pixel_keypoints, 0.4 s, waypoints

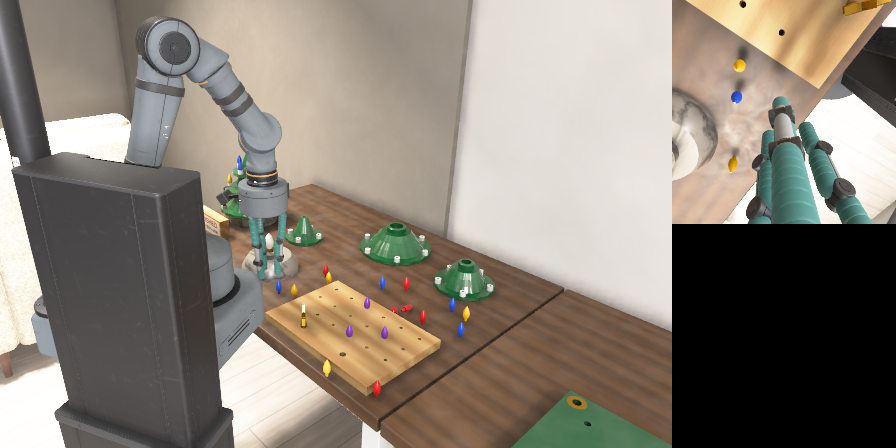R -150 97 1158, 0 92 40, 48 35 -81, 29. Base. Camera 664, 1 -91 -41

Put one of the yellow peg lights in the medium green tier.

R400488591401549588406562590 B500500500
